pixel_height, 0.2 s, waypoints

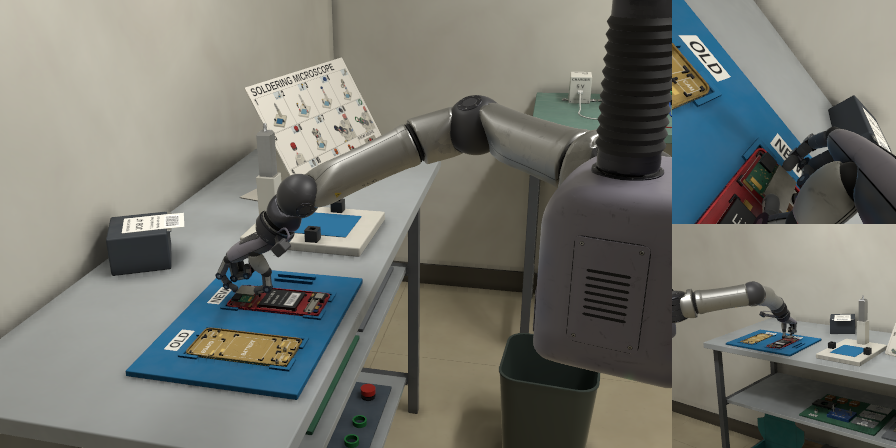R -171 563 1110, -1 100 0, -96 -1 28, 18, tips 14 18 91, 14 59 92, 5 38 54, -8 35 49. Camera 586, -1 37 93, 100 4 0

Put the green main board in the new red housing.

R245296017498500500485t500502499i501495498m500500500r500500500
